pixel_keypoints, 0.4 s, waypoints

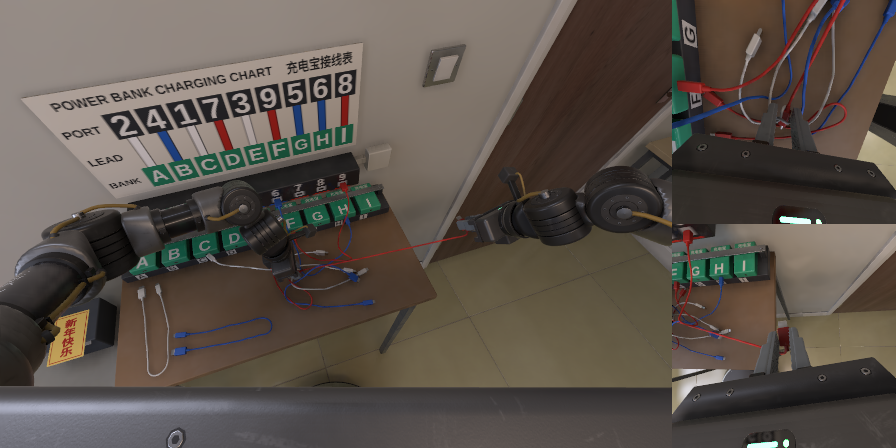R 297 -3 685, -27 4 96, 88 -39 27, 16. L -106 122 791, 21 51 84, 22 81 -54, 20. Base. Head 0 56. Camera 770, 0 -56 -83

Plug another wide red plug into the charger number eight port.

R674492499626499503633494496 L442538501460578501458558501 B500500500
